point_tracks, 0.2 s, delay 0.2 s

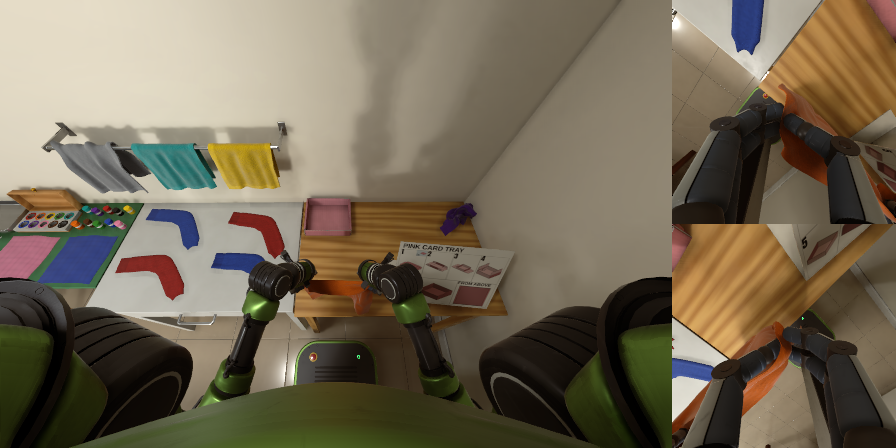R 114 195 737, 9 44 89, 76 55 -35, 0, tips 0 -4 142, 12 7 144, -12 7 144. L -110 192 737, -8 44 90, 81 -49 31, 0, tips 0 8 142, 12 -8 144, -12 -9 145. Base. Head 0 57. Camera 1020, 0 -54 -84
0: (371.7, 273.4, 0.630)
1: (367.1, 280.3, 0.741)
2: (372.0, 284.2, 0.734)
3: (0.000, -0.004, 0.142)
4: (0.012, 0.007, 0.144)
5: (-0.012, 0.007, 0.144)
10: (299.3, 272.6, 0.629)
11: (304.2, 279.5, 0.740)
12: (299.0, 283.0, 0.734)
13: (0.000, 0.008, 0.142)
14: (0.012, -0.008, 0.144)
15: (-0.012, -0.009, 0.145)
base: (0.000, 0.000, 0.000)
head: (-0.001, 1.002)

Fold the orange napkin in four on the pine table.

0: (372.2, 287.7, 0.622)
1: (367.4, 292.6, 0.733)
2: (372.4, 296.6, 0.726)
3: (0.000, 0.008, 0.135)
4: (0.012, -0.004, 0.139)
5: (-0.012, -0.004, 0.139)
10: (296.3, 286.8, 0.622)
11: (301.6, 291.7, 0.732)
12: (296.3, 295.4, 0.726)
13: (0.000, -0.006, 0.135)
14: (0.012, 0.002, 0.139)
15: (-0.012, 0.003, 0.139)
